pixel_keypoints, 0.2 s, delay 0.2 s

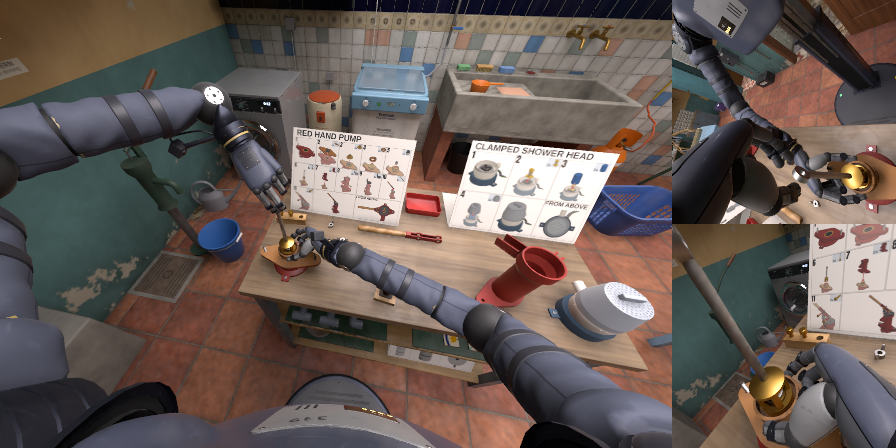R -138 74 686, -82 41 40, -7 -76 64, 37, tips 15 12 124, 15 81 125, 6 45 62, -10 43 56, -22 42 51. L -145 -54 529, 26 49 84, -52 -66 54, 26, tips 15 -26 125, 24 -67 125, 6 -67 125, -10 -39 65, -22 -40 58. Base. Head 5 50. Camera 646, 0 -64 -76

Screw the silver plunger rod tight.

R485512503454544510455527496t501537491i505464490m500500500r500500500l500500500 L413434466431462486446468519t500500500i500501500m500500500r500499500l501501502 B500500500 E501500
